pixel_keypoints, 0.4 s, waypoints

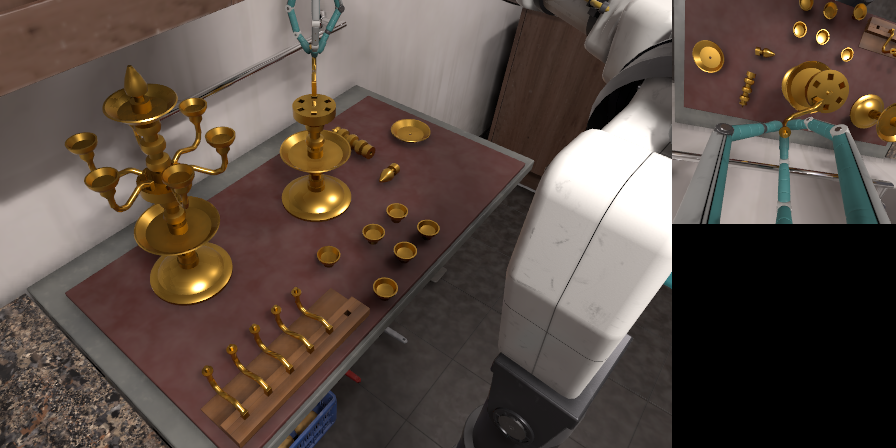R -44 -354 1021, -4 76 65, -83 34 -44, 9, tips 0 -10 198, 10 6 199, -10 6 198. Base. Camera 791, 1 -71 -70

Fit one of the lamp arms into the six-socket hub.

R478153506486242507470247503t500517494i472484485m528488487
